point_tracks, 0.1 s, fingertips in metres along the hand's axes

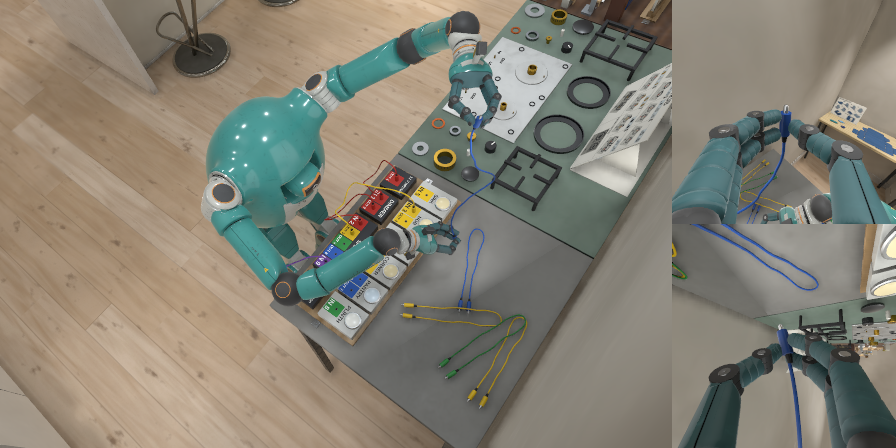R 334 40 1439, 86 -3 50, -36 -74 57, 3, tips 0 -10 145, 12 12 147, -12 9 146. L 287 -215 1032, 3 92 -38, -100 2 -5, 6, tips 0 13 145, 12 -10 146, -12 -10 146. Base. Camera 1475, -13 -47 -87
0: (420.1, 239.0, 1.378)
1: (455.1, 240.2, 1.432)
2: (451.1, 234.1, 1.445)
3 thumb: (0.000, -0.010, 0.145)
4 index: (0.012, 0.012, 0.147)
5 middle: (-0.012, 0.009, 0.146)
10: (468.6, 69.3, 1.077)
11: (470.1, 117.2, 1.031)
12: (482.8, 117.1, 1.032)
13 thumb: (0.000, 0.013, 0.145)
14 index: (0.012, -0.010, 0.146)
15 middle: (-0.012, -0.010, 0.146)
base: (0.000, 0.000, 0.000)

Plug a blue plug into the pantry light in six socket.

0: (413.8, 237.3, 1.334)
1: (451.7, 238.0, 1.381)
2: (448.0, 233.0, 1.395)
3 thumb: (0.000, 0.004, 0.139)
4 index: (0.012, -0.001, 0.142)
5 middle: (-0.012, -0.001, 0.142)
10: (467.2, 83.5, 1.127)
11: (469.4, 130.6, 1.084)
12: (477.3, 132.1, 1.091)
13 thumb: (0.000, -0.003, 0.137)
14 index: (0.012, 0.002, 0.140)
15 middle: (-0.012, 0.004, 0.140)
